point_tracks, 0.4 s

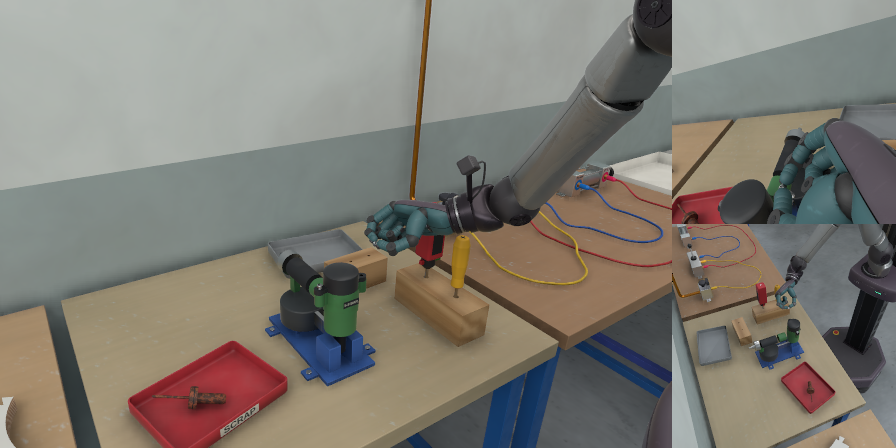R 60 38 840, -75 65 -11, -51 -45 74, 0, tips 17 36 106, 19 55 108, 6 45 64, -10 42 57, -21 41 52. Camera 1455, 2 -91 -42
0: (424.3, 199.0, 0.853)
1: (374.8, 249.1, 0.832)
2: (368.0, 243.2, 0.847)
3: (0.017, 0.036, 0.106)
4: (0.019, 0.055, 0.108)
5: (0.006, 0.045, 0.064)
6: (-0.010, 0.042, 0.057)
7: (-0.021, 0.041, 0.052)

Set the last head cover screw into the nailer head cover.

0: (422.8, 225.2, 0.864)
1: (363.9, 258.5, 0.830)
2: (358.6, 252.8, 0.847)
3: (0.018, 0.039, 0.105)
4: (0.020, 0.051, 0.106)
6: (-0.011, 0.042, 0.057)
7: (-0.021, 0.040, 0.052)
